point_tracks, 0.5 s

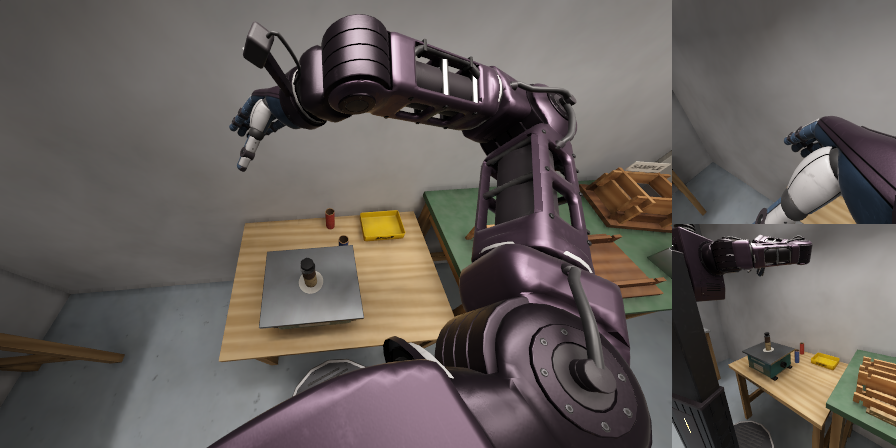R -142 -119 333, -69 60 40, -33 -75 57, 81, tips 13 -10 103, 18 89 104, 3 90 105, -11 90 102, -24 88 86. Base. Head -25 53. Camera 932, 0 -60 -80
0: (288.3, 72.9, 0.286)
1: (242.5, 163.3, 0.305)
2: (236.7, 126.0, 0.362)
3: (0.013, -0.010, 0.103)
4: (0.018, 0.089, 0.104)
5: (0.003, 0.090, 0.105)
6: (-0.011, 0.090, 0.102)
7: (-0.024, 0.088, 0.086)
base: (0.000, 0.000, 0.000)
head: (-0.434, 0.929)

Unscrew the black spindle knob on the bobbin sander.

0: (268.2, 158.9, 0.394)
1: (240.1, 225.8, 0.405)
2: (250.1, 199.3, 0.487)
